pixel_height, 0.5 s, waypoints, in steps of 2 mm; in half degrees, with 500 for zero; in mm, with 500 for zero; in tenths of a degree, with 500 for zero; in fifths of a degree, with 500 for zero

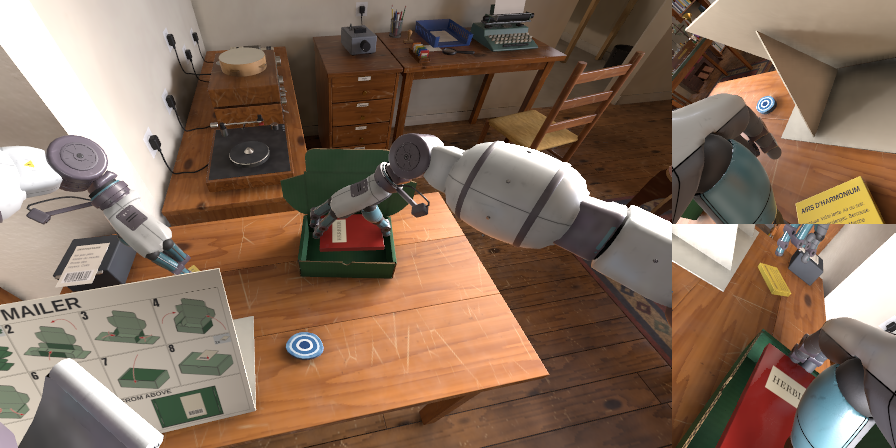R 34 552 464, -1 99 11, -100 -1 1, 119, tips 23 -27 145, 30 138 150, 6 138 151. L -357 545 364, 8 99 8, -84 2 54, 62, tips 21 -2 154, 21 -113 155, 9 -55 93. Base. Head 29 49. Camera 1438, 0 75 66, 100 0 0

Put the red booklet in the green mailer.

R346229443501500500500t497508502i500481506m500490502 L171263447500500500499t500500500i500501500m500500500 B500500500 E499499
